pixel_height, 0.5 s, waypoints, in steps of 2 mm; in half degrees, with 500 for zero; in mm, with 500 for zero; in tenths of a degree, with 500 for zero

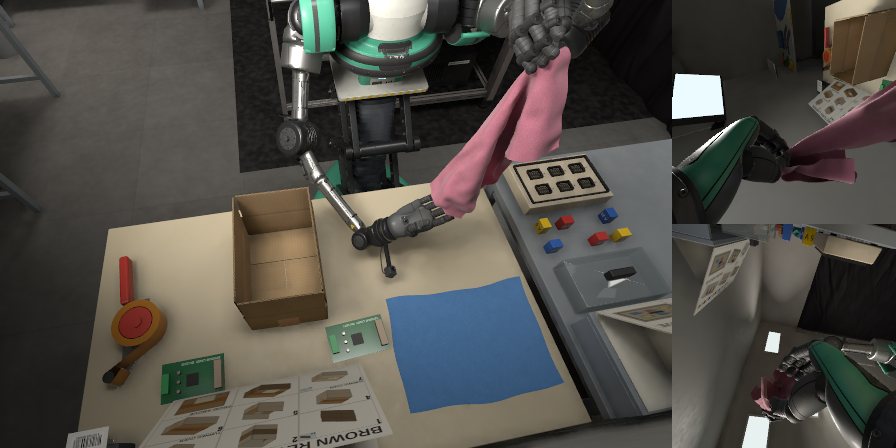R 216 677 416, 18 -91 -38, 91 1 40, 41, tips 15 19 124, 21 74 125, 4 75 125, -13 75 122, -28 77 110. L 265 303 421, 1 47 -88, 100 0 2, 0, tips 16 -50 120, 19 -61 126, 3 -54 124, -13 -51 122, -27 -53 109. Base. Camera 1711, 0 86 51, 100 0 0

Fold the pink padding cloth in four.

R434216518500500500499t500500500i500500500m500499500r500499500l500500500 L545062704500518500500t504475484i501524489m502508496r500500500l500500500 B500500500
